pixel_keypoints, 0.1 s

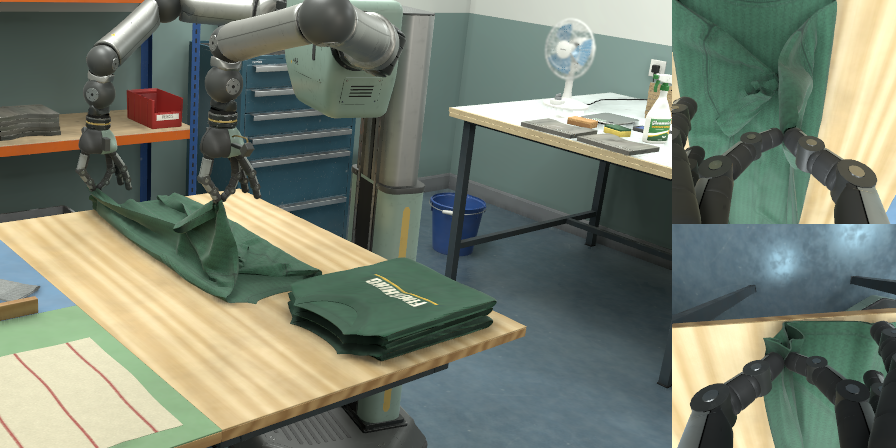R -604 -99 2227, -11 95 30, 77 -10 63, 0, tips 0 -9 145, 23 77 145, 0 8 146, -23 78 145. L -243 -63 1853, -8 94 33, -78 15 -61, 0, tips 0 9 145, 23 -78 145, 0 -8 147, -23 -78 145. Base. Camera 733, 8 -94 -32

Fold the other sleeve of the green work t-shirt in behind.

R267372503260440502268441502t500517492i500500500m500476487r500500500 L396378511388461510399459512t500482491i500500500m500526486r500500500 B500500500
